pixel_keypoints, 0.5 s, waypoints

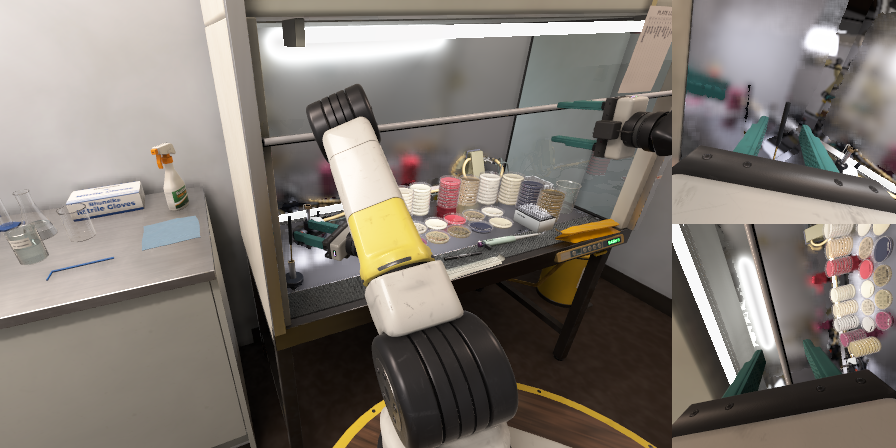R 502 -225 774, -35 -34 87, 6 92 39, 61. L -81 17 942, -84 -19 51, 53 -50 68, 50. Camera 671, -2 -88 -48

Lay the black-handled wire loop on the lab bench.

R781356500728318500721375500 L491515529461496517450508536
